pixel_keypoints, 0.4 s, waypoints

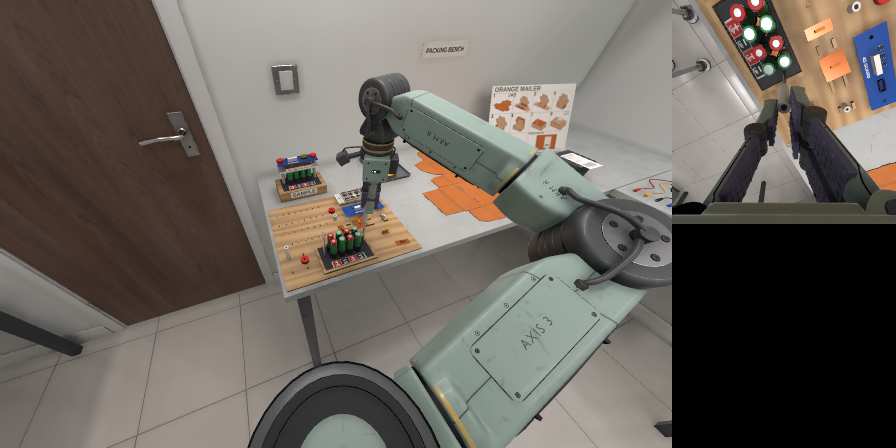R 86 -48 569, 0 72 69, 11 -69 72, 11. Base. Head 4 44. Camera 517, 0 -72 -70

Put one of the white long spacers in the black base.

R536424543531488543531478532 B500500500 E499500
